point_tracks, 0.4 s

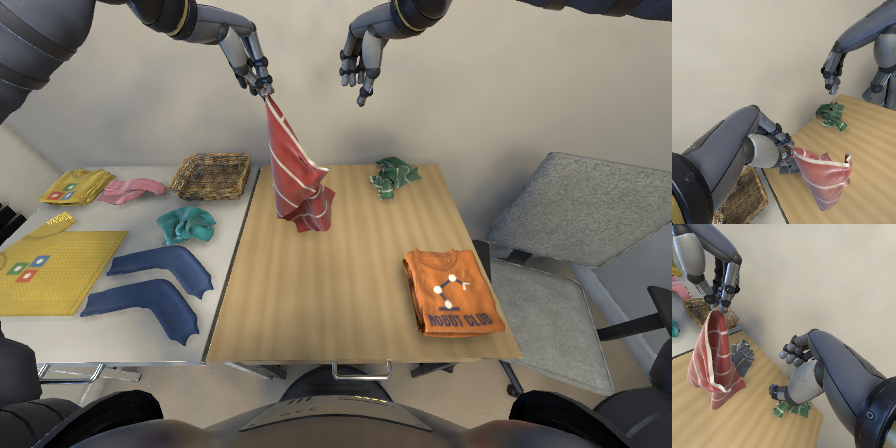R 34 -246 420, -19 52 83, -38 -82 42, 44, tips 15 17 125, 21 76 125, 4 76 125, -13 77 122, -27 79 109. L -129 -244 418, 31 53 79, -32 84 -44, 0, tips 15 -41 125, 22 -50 126, 5 -46 125, -12 -47 122, -28 -49 109. Base. Head 0 52. Camera 1407, 0 -61 -79
0: (377.0, -1.1, 0.320)
1: (361.7, 97.3, 0.406)
2: (346.9, 76.8, 0.433)
3: (0.015, 0.017, 0.125)
4: (0.021, 0.076, 0.125)
5: (0.004, 0.076, 0.125)
6: (-0.013, 0.077, 0.122)
7: (-0.027, 0.079, 0.109)
10: (215.4, 0.9, 0.323)
11: (260.4, 90.2, 0.413)
12: (265.5, 83.6, 0.422)
13: (0.015, -0.041, 0.125)
14: (0.022, -0.050, 0.126)
15: (0.005, -0.046, 0.125)
16: (-0.012, -0.047, 0.122)
17: (-0.028, -0.049, 0.109)
base: (0.000, 0.000, 0.000)
head: (0.001, 0.909)

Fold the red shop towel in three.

0: (387.4, 13.0, 0.333)
1: (361.4, 105.2, 0.411)
2: (347.0, 84.6, 0.439)
3: (0.015, 0.017, 0.124)
4: (0.021, 0.077, 0.126)
7: (-0.027, 0.078, 0.109)
10: (216.9, -4.7, 0.315)
11: (261.5, 87.4, 0.407)
12: (266.5, 80.8, 0.416)
13: (0.020, -0.079, 0.103)
14: (0.019, -0.029, 0.115)
15: (0.005, -0.037, 0.119)
16: (-0.012, -0.048, 0.122)
head: (-0.001, 0.908)
